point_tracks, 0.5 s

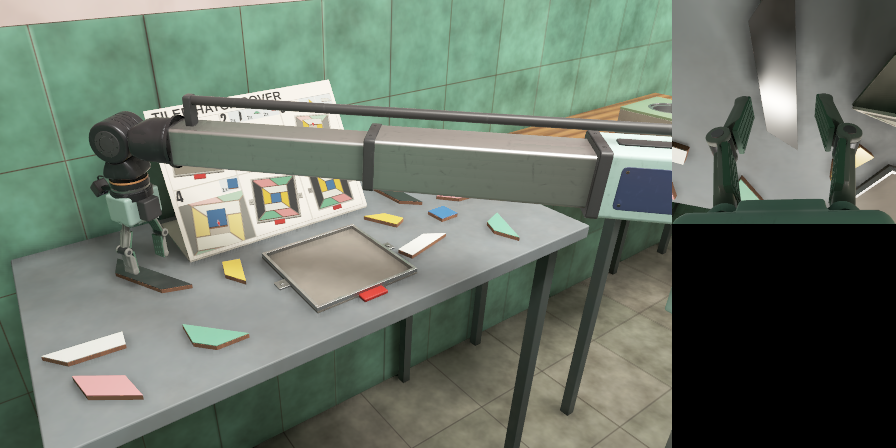R -343 61 970, 3 88 46, 51 -41 75, 56. Base. Camera 1384, -3 -88 -47
0: (132.2, 196.6, 0.914)
1: (128.9, 266.6, 0.941)
2: (161.5, 247.3, 0.999)
base: (0.000, 0.000, 0.000)

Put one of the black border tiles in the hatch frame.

0: (132.7, 211.7, 0.924)
1: (129.6, 280.6, 0.951)
2: (161.5, 260.6, 1.008)
